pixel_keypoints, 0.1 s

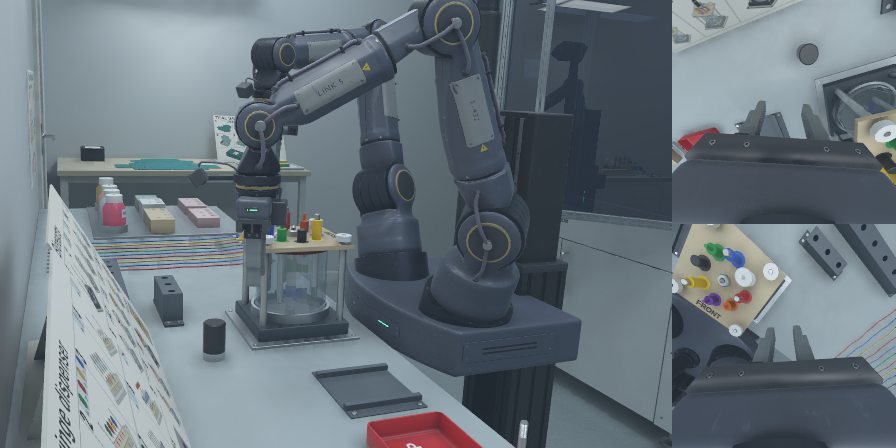R -142 -106 1305, -10 99 8, -92 -12 36, 25. L -122 74 1009, -4 98 19, 0 -19 98, 52. Base. Camera 432, 5 -98 -19

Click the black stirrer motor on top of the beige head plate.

R431321523435412523417409528 L399475528402578526392598528 B500500500
